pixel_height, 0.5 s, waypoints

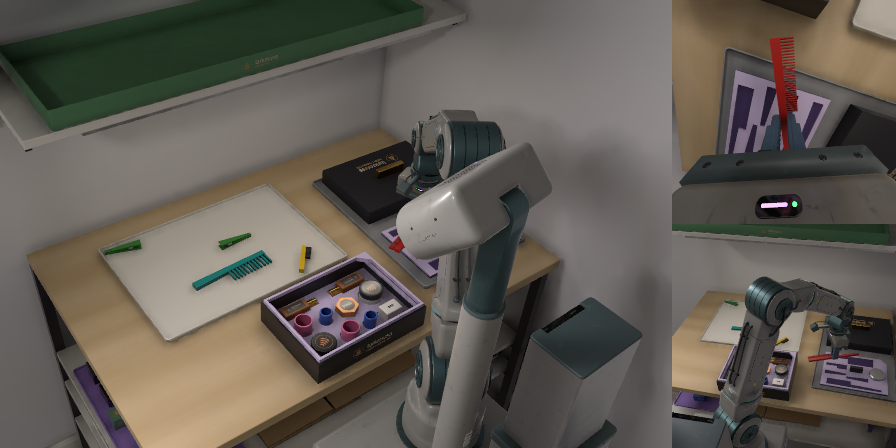R 234 1065 1319, 0 100 0, -84 0 54, 9. Base. Camera 1145, 3 63 77, 100 -4 0

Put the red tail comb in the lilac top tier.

R466242040499542499491 B500500500
